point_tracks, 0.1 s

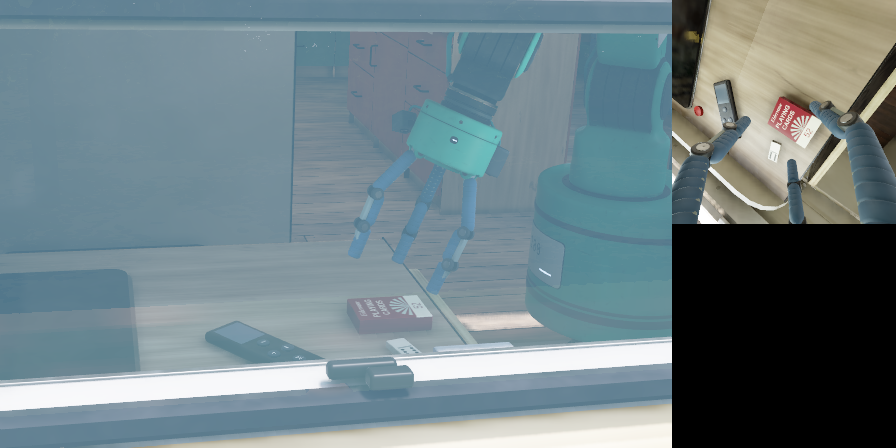R 73 49 1236, -40 90 17, 12 -13 98, 102. Camera 519, 4 -95 -32
0: (436.4, 173.8, 1.216)
1: (392.1, 272.5, 1.176)
2: (398.1, 255.6, 1.296)

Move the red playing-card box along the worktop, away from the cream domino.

0: (432.4, 183.0, 1.218)
1: (388.0, 281.8, 1.178)
2: (394.4, 264.1, 1.298)
